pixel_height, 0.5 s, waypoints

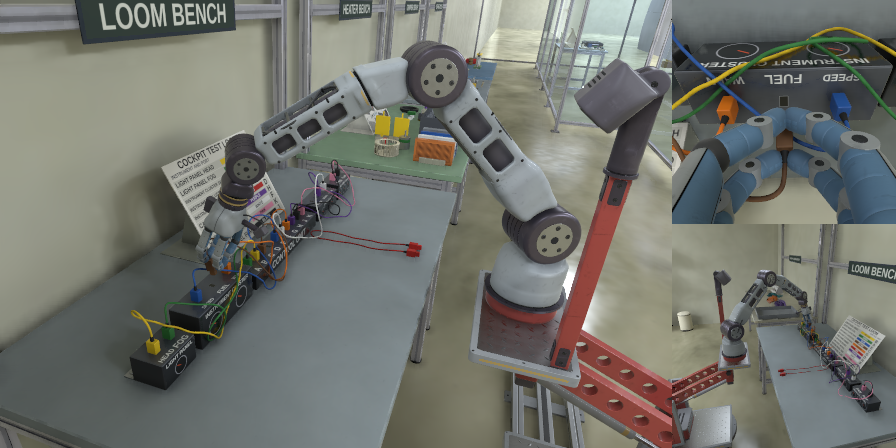R -240 521 876, -32 94 11, -33 0 -94, 0, tips 18 -4 147, 18 7 148, -18 9 147, -18 -8 147. Base. Camera 679, 2 44 90, 100 -4 0

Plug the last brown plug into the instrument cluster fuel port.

R215267133500500500500t500514493i500479490m500482491r500517492
